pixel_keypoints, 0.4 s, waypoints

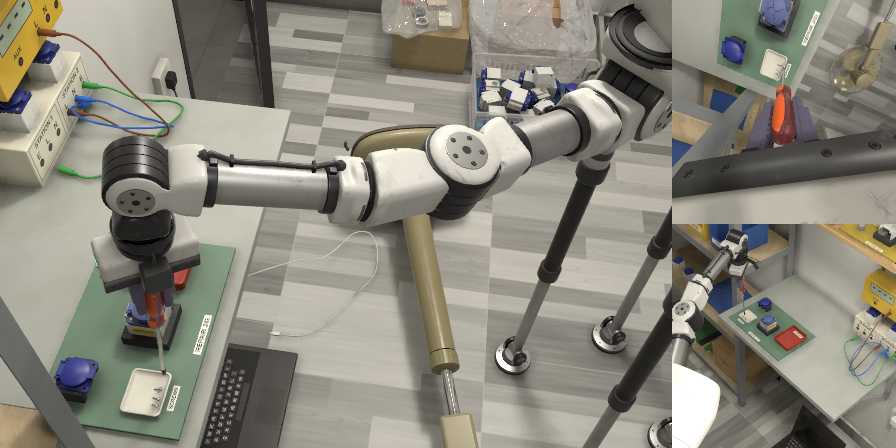R -225 93 963, -10 63 77, 90 -28 34, 22. Base. Camera 1066, 0 -61 -79

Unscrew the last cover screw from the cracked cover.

R302482487302572497318580480 B500500500
